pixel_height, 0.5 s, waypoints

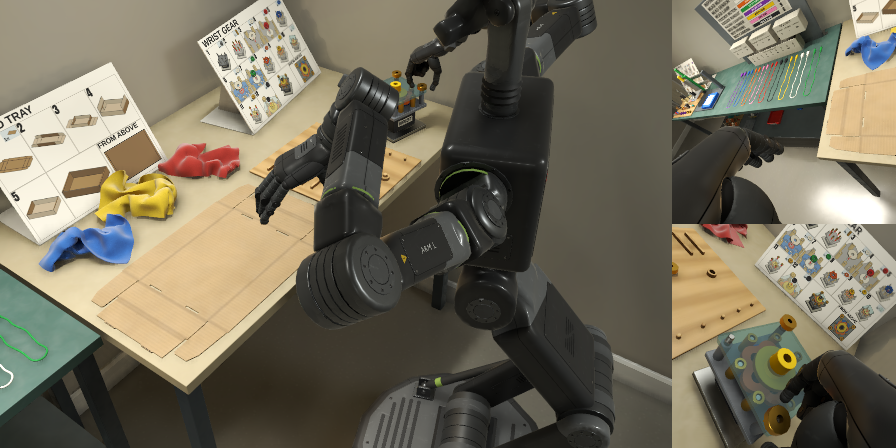R 212 931 1723, 0 100 0, -94 0 35, 27, tips 15 18 124, 15 75 125, 7 44 74, -10 40 66, -21 39 60. L -77 682 870, 0 100 -1, 100 0 7, 96, tips 15 12 123, 21 -106 124, 4 -106 125, -13 -107 122, -28 -104 102. Base. Camera 1069, -2 64 77, 100 3 0

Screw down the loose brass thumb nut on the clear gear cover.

R421084139500500500473t501516499i501482498m500500500r500500500l500500500 L301205387500501500500 B500500500
